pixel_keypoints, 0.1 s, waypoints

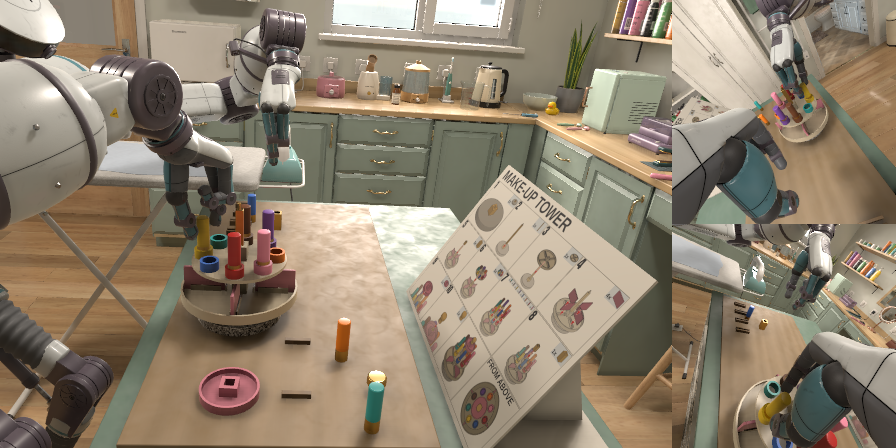R -207 -4 812, -5 90 44, 52 -35 78, 17, tips 21 32 153, 23 85 155, 9 54 89. L -127 -146 1045, -7 92 40, -17 -40 90, 19, tips 21 -30 153, 22 -86 155, 8 -55 93. Camera 1343, 7 -92 -39

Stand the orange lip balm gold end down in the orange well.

R364384501358501497377487502t500500500i500500500m500500503 L438301500436386502437396497t500500500i501500500m500501500
